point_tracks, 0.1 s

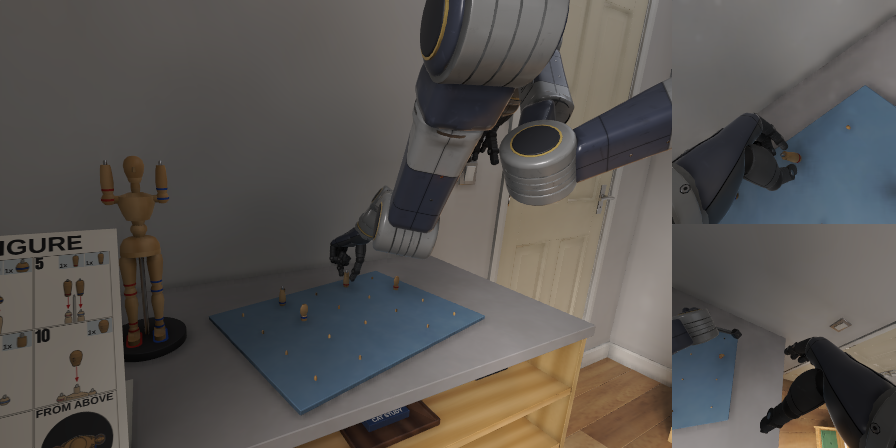R 322 -149 823, -4 97 22, -19 -22 96, 96, tips 15 -12 123, 21 106 124, 4 106 125, -13 107 122, -28 104 102. L 30 134 982, -14 98 13, 68 19 -71, 14, tips 15 -26 124, 15 -67 125, 6 -43 74, -10 -40 66, -21 -39 59. Base. Camera 394, 4 -97 -22
0: (484.6, 101.3, 0.796)
1: (493.4, 158.5, 0.767)
2: (464.1, 155.8, 0.878)
3: (0.015, -0.012, 0.123)
4: (0.021, 0.106, 0.124)
5: (0.004, 0.106, 0.125)
6: (-0.013, 0.107, 0.122)
7: (-0.028, 0.104, 0.102)
10: (352.4, 229.0, 0.967)
11: (350.4, 274.5, 0.970)
12: (341.6, 270.9, 0.994)
13: (0.015, -0.026, 0.124)
14: (0.015, -0.067, 0.125)
15: (0.006, -0.043, 0.074)
16: (-0.010, -0.040, 0.066)
17: (-0.021, -0.039, 0.059)
base: (0.000, 0.000, 0.000)

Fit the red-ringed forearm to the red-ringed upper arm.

0: (484.6, 101.3, 0.796)
1: (493.3, 158.5, 0.767)
2: (464.1, 155.8, 0.878)
10: (352.1, 230.9, 0.967)
11: (350.2, 276.3, 0.971)
12: (341.3, 272.6, 0.996)
14: (0.015, -0.068, 0.125)
